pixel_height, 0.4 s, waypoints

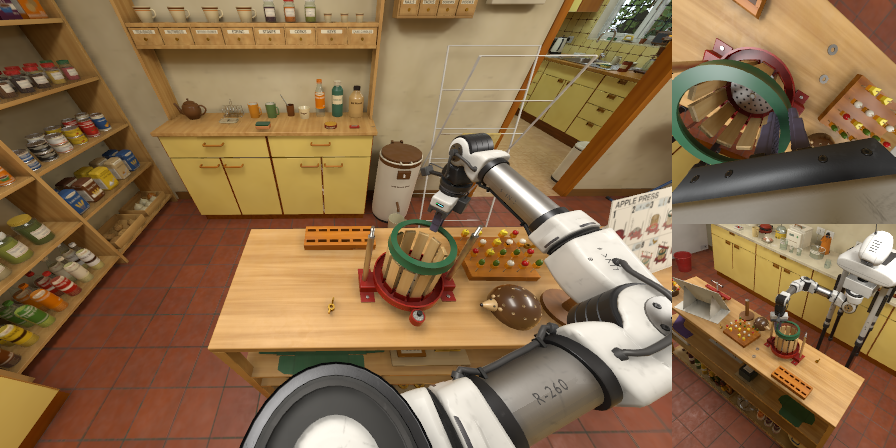R 284 442 453, 0 100 1, 70 -1 72, 15. Base. Head 0 44. Camera 666, 0 69 72, 100 0 0

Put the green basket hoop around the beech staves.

R435225222499500500486 B500500500
